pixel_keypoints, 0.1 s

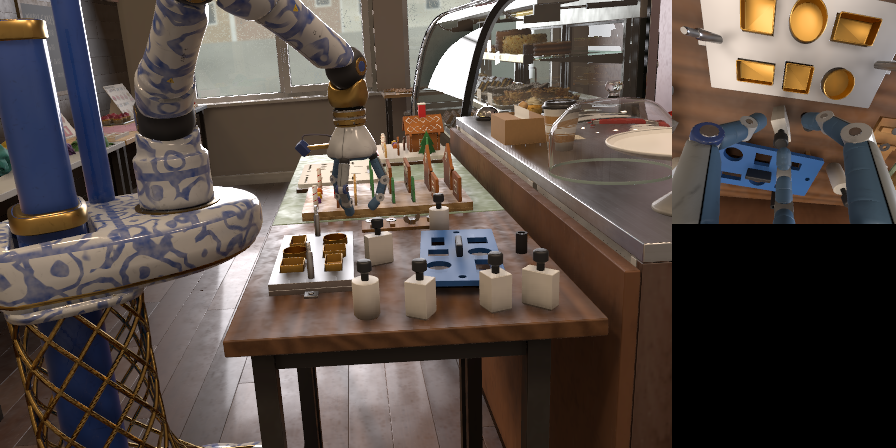R 37 -37 1169, 8 96 28, 39 -28 88, 45, tips 0 -30 146, 26 15 147, -27 15 146. Base. Camera 411, -7 -96 -27

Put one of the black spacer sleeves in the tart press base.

R526378532522475535538464526t500500500i500500499m500500500 B500500500
